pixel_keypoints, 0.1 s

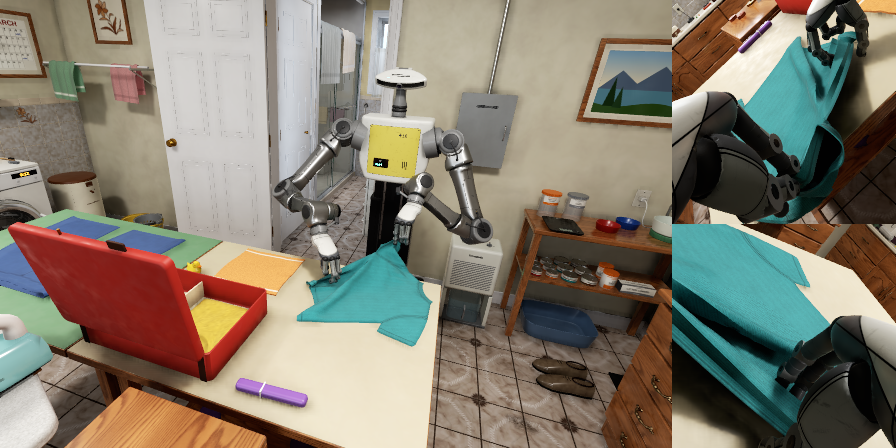R -20 181 1226, -2 93 36, 43 33 -84, 37, tips 14 25 134, 26 77 135, 6 79 135, -11 44 71. L 239 64 1310, -7 93 35, 50 -27 82, 0, tips 19 -54 131, 29 -61 137, 5 -42 130, -11 -51 131. Base. Camera 1497, 4 -92 -40

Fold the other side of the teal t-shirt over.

R494529498491572495497581502t501504500i500495500m500496500r500500500 L567479500564522504561526497t502475486i490528487m500501499r500499500
